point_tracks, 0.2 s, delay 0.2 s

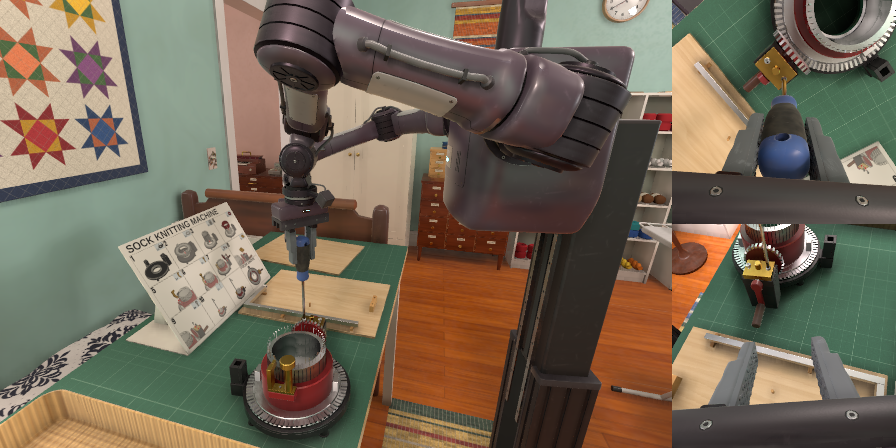R -110 38 953, 4 85 -52, -100 1 -6, 44. L -74 68 737, 0 95 32, -83 18 -53, 33. Base. Camera 560, 0 -95 -32
0: (296.6, 201.3, 1.016)
1: (307.3, 236.3, 0.955)
2: (284.3, 236.6, 0.951)
10: (299.3, 200.8, 0.698)
11: (290.1, 257.3, 0.723)
12: (311.6, 251.7, 0.751)
base: (0.000, 0.000, 0.000)

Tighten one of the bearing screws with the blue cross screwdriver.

0: (296.4, 201.3, 1.015)
1: (307.1, 236.3, 0.955)
2: (284.1, 236.6, 0.951)
10: (299.4, 202.9, 0.699)
11: (296.9, 257.3, 0.734)
12: (305.5, 255.5, 0.742)
